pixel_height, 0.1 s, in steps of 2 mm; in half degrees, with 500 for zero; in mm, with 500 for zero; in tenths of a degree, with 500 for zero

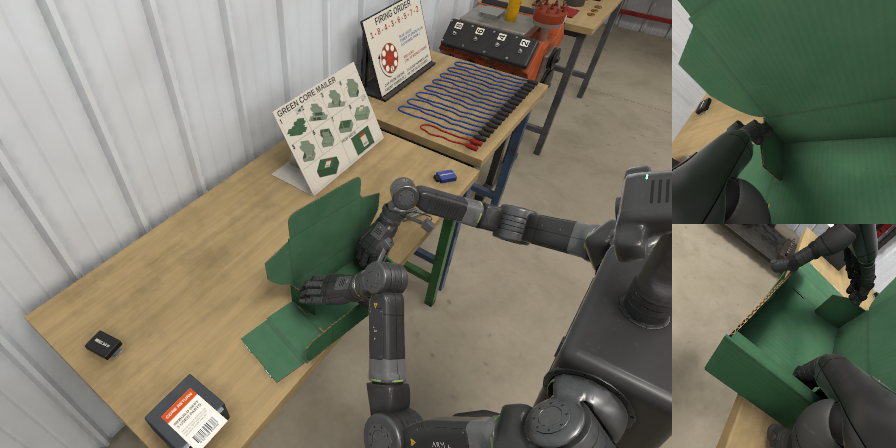R 115 973 814, 5 99 10, -75 10 -66, 23, tips 15 33 125, 21 72 126, 4 71 125, -13 68 122, -27 67 109. L 3 931 660, -2 99 17, 96 7 -28, 96, tips 15 36 106, 21 -130 107, 4 -131 107, -13 -131 104, -30 -124 84. Base. Camera 1796, 0 71 71, 100 0 0

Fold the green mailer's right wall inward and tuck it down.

R377262411500500500496t500504500i500500500m500501500r500500500l500495500 L337300430499499498500t500498502i500500501m498508504r500501501l500499499 B500500500
